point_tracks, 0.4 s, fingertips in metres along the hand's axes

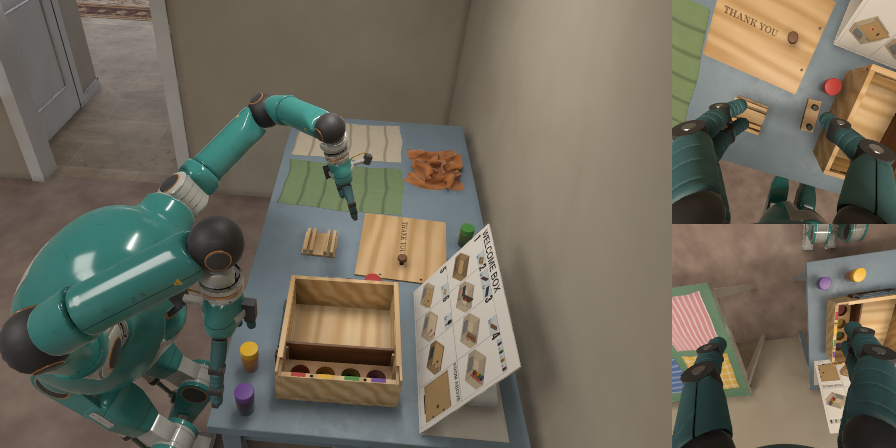R -163 206 848, -4 77 63, 15 -62 77, 126, tips 0 -75 146, 12 74 147, -12 74 147. L 36 -55 1420, 21 72 66, 20 63 -75, 80, tips 0 49 145, 12 -48 147, -12 -48 147. Base. Camera 1090, 4 -77 -63
0: (223.5, 303.0, 0.772)
1: (215.7, 395.8, 0.792)
2: (243.4, 319.7, 0.904)
3 thumb: (0.000, -0.075, 0.146)
4 index: (0.012, 0.074, 0.147)
5 middle: (-0.012, 0.074, 0.147)
10: (339.2, 165.9, 1.340)
11: (353.2, 213.9, 1.383)
12: (344.6, 190.7, 1.457)
13 thumb: (0.000, 0.049, 0.145)
14 index: (0.012, -0.048, 0.147)
15 middle: (-0.012, -0.048, 0.147)
base: (0.000, 0.000, 0.000)

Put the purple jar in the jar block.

0: (215.4, 311.5, 0.763)
1: (202.9, 403.6, 0.786)
2: (243.5, 327.6, 0.894)
10: (339.2, 165.9, 1.340)
11: (353.2, 213.9, 1.382)
12: (344.6, 190.8, 1.457)
14 index: (0.012, -0.049, 0.147)
15 middle: (-0.012, -0.048, 0.146)
